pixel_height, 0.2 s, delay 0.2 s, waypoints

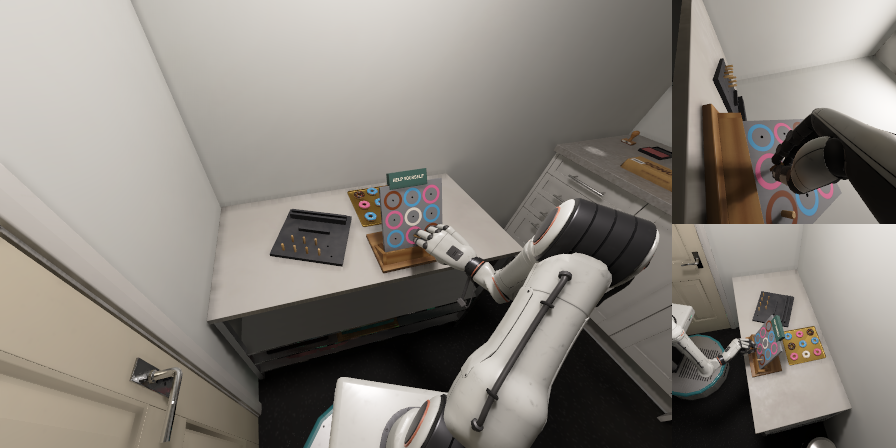R 316 681 609, -17 50 85, -78 -60 20, 0, tips 22 55 177, 34 75 178, 9 74 178, -15 59 85, -31 57 77. Base. Head 8 45. Camera 799, 0 70 71, 100 0 0

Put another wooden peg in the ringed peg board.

R420238116500500500501t500504499i499497499m500498499r500500500l501500500 B501500500
